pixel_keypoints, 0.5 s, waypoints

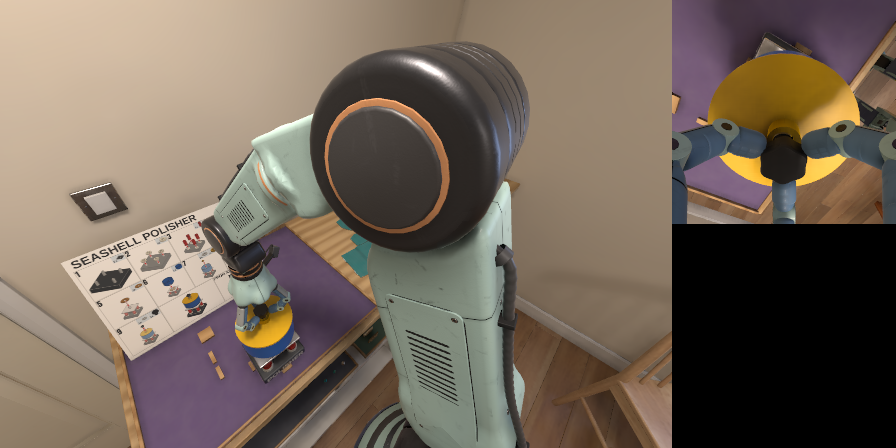R -170 203 576, 0 78 63, 65 48 -59, 29, tips 0 -23 133, 19 11 133, -20 12 133. Base. Camera 1571, 0 -77 -64

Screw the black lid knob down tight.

R415581500424623493428639507t500509494i485491491m515491490
